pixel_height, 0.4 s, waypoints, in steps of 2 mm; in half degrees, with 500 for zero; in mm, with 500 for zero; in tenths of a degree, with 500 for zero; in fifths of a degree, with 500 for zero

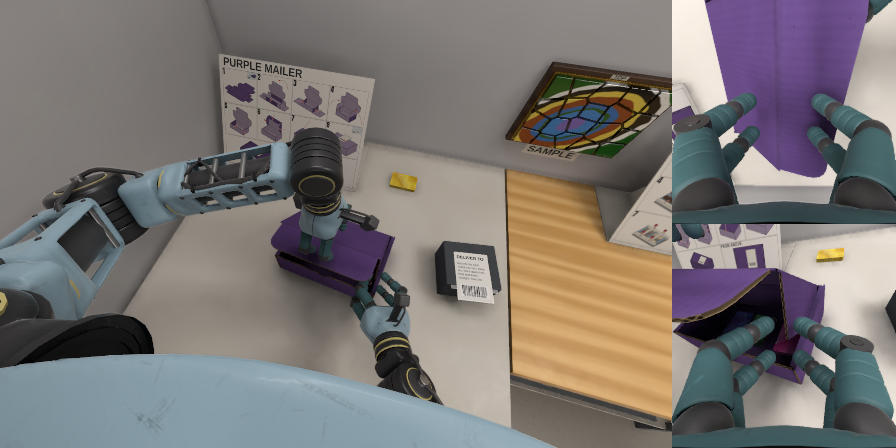R 80 580 205, -8 43 90, 98 21 -1, 17, tips 19 -16 131, 19 16 131, -19 17 131, -19 -16 131. L -17 497 271, 3 100 7, -39 8 -92, 49, tips 18 33 131, 19 -33 131, -19 -33 131, -19 32 131. Base. Head 13 59. Camera 1515, 0 86 52, 100 0 0

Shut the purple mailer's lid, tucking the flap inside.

R398286473465436467519t500490500i500509500m500509500r500490500 L327236509t500500500i500500500m500500500r500502500 B500500500
